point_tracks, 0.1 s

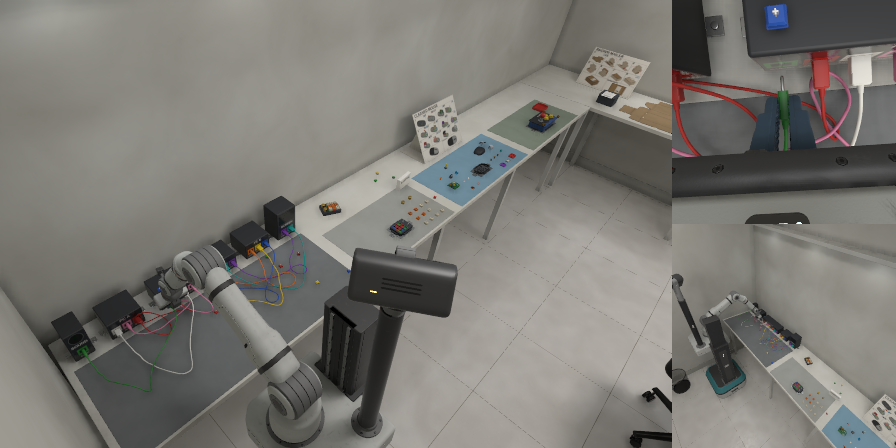R -632 305 1647, -34 47 81, 71 -44 55, 9. Base. Camera 1419, 6 -75 -66
0: (170.2, 292.3, 1.549)
1: (165.6, 305.1, 1.639)
2: (172.5, 301.0, 1.655)
base: (0.000, 0.000, 0.000)

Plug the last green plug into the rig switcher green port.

0: (170.8, 295.0, 1.561)
1: (167.1, 306.7, 1.653)
2: (171.9, 303.8, 1.664)
